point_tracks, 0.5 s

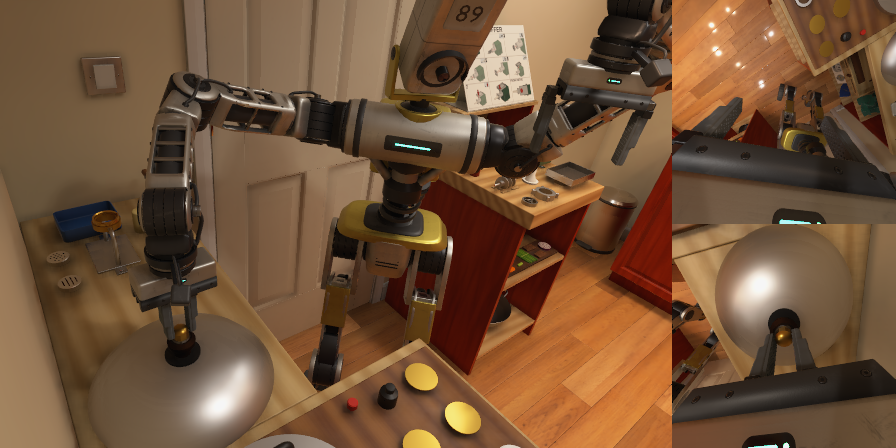R -244 159 704, -10 84 53, -79 25 -55, 23. L 359 -111 670, -10 84 53, -98 -17 8, 110. Base. Camera 656, 10 -84 -53
0: (171.9, 263.9, 0.641)
1: (192.4, 319.9, 0.716)
2: (165.1, 330.4, 0.692)
10: (610.9, 65.6, 0.607)
11: (532.3, 142.0, 0.675)
12: (621.9, 155.3, 0.665)
base: (0.000, 0.000, 0.000)

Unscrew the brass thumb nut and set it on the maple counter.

0: (172.1, 268.7, 0.645)
1: (184.2, 325.0, 0.716)
2: (174.6, 332.6, 0.701)
10: (610.8, 65.8, 0.606)
11: (532.1, 142.2, 0.675)
12: (621.8, 155.6, 0.664)
